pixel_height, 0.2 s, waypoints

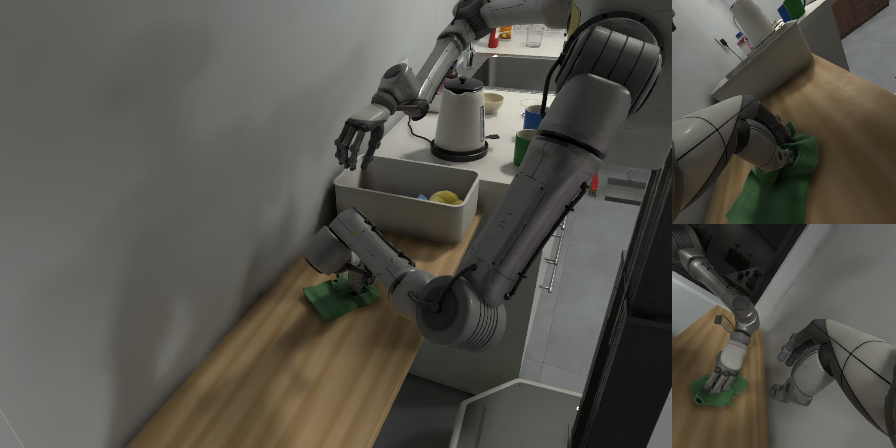R 19 542 1104, -29 90 -32, -61 -43 -67, 39, tips 14 23 134, 25 78 136, 6 79 135, -11 79 131. L 10 789 957, 5 99 12, -38 14 -92, 6, tips 16 -38 135, 25 -59 135, 7 -61 135, -11 -57 132. Camera 818, -3 54 84, 100 6 0

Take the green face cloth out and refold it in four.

R357163276500500500499t500500500i500500499m500501500r500500500 L359285027499502501494t500495498i499499499m500500500r500494500
